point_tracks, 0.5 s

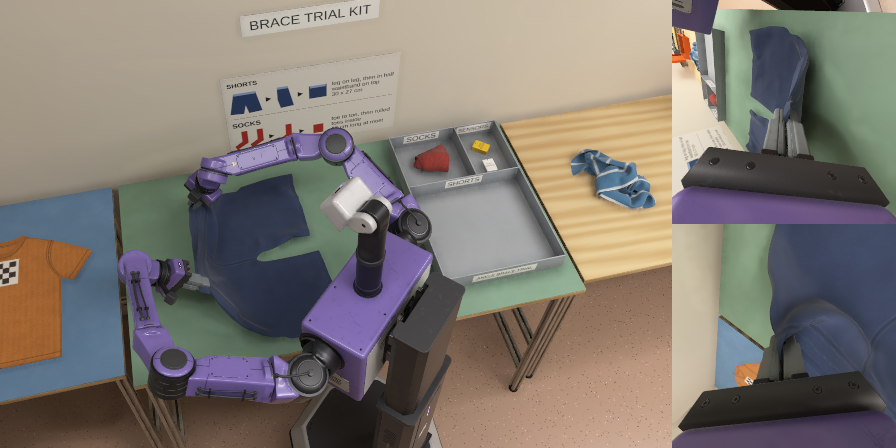R -413 -62 2059, -41 39 82, 73 69 4, 8. L -354 160 1873, 67 24 70, -67 60 43, 7. Base. Camera 1770, 1 -60 -80
0: (204.5, 184.0, 1.960)
1: (190.3, 198.5, 2.058)
2: (197.4, 205.1, 2.059)
10: (164.0, 274.2, 1.789)
11: (198.9, 285.7, 1.879)
12: (204.8, 280.1, 1.867)
base: (0.000, 0.000, 0.000)

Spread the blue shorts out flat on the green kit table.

0: (191.9, 201.8, 2.005)
1: (177.3, 215.0, 2.101)
2: (183.1, 222.5, 2.100)
10: (151.6, 291.8, 1.829)
11: (183.7, 303.7, 1.923)
12: (189.5, 298.8, 1.914)
